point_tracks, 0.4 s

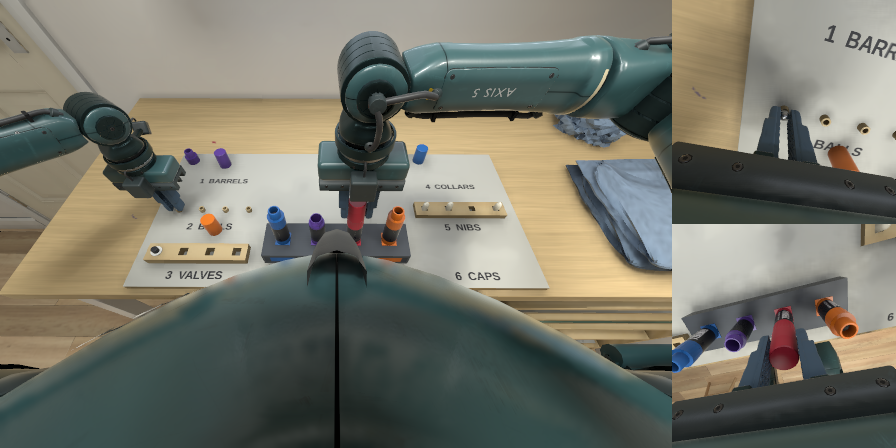R 34 -23 418, 0 54 84, 100 1 0, 29. L -349 -42 555, 0 54 84, 100 0 0, 10. Base. Head 0 57. Camera 481, 0 -54 -84
0: (362.3, 151.4, 0.317)
1: (340.8, 208.5, 0.418)
2: (370.7, 208.6, 0.418)
10: (137.0, 162.5, 0.454)
11: (180.1, 203.3, 0.555)
12: (166.0, 203.4, 0.555)
base: (0.000, 0.000, 0.000)
head: (0.002, 0.999)

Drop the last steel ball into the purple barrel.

0: (362.6, 146.3, 0.311)
1: (349.8, 205.8, 0.412)
2: (362.4, 205.9, 0.412)
10: (137.2, 162.5, 0.454)
11: (177.8, 203.3, 0.556)
12: (168.4, 203.4, 0.556)
